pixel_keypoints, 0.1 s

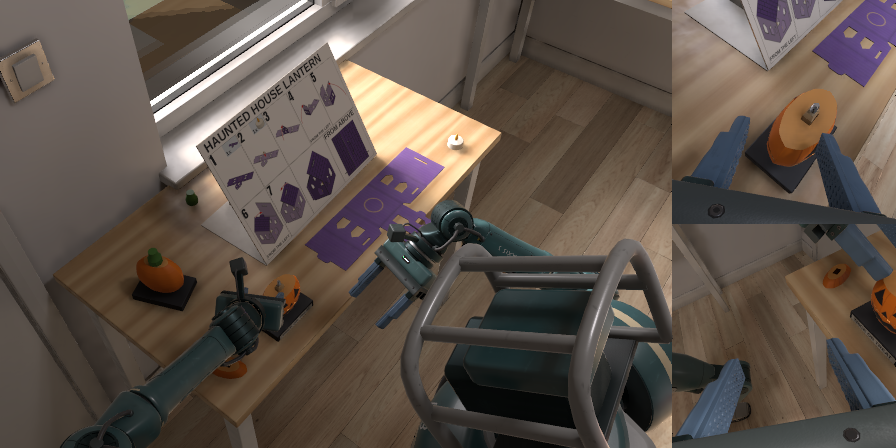R 60 145 1176, -68 73 13, -57 -63 53, 70. L -137 134 1227, 10 -14 99, 99 13 -8, 56. Base. Camera 1139, 1 -65 -76

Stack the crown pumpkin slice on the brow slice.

R579548500 L417638491439612498397618487 B500500500
